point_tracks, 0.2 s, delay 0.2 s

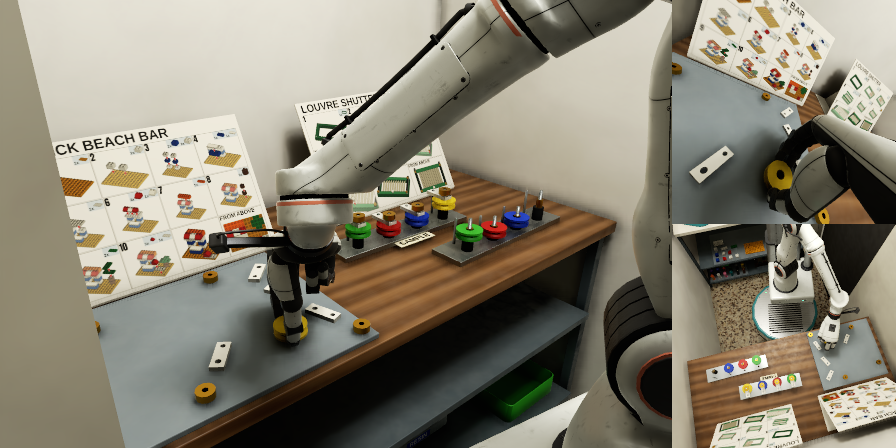R -72 150 816, 0 91 42, -20 -41 89, 46, tips 21 32 177, 34 99 178, 9 99 178, -14 58 84, -30 58 75. Base. Camera 1330, -1 -91 -41
0: (286.0, 250.9, 0.766)
1: (291.9, 331.2, 0.787)
2: (286.7, 307.3, 0.845)
3: (0.021, 0.032, 0.177)
4: (0.034, 0.099, 0.178)
5: (0.009, 0.099, 0.178)
6: (-0.014, 0.058, 0.084)
7: (-0.030, 0.058, 0.075)
base: (0.000, 0.000, 0.000)

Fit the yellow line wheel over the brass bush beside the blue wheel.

0: (299.3, 211.9, 0.757)
1: (303.7, 291.5, 0.785)
2: (299.6, 274.7, 0.830)
3: (0.022, 0.047, 0.174)
4: (0.033, 0.091, 0.176)
5: (0.009, 0.093, 0.176)
6: (-0.015, 0.060, 0.080)
7: (-0.031, 0.060, 0.072)
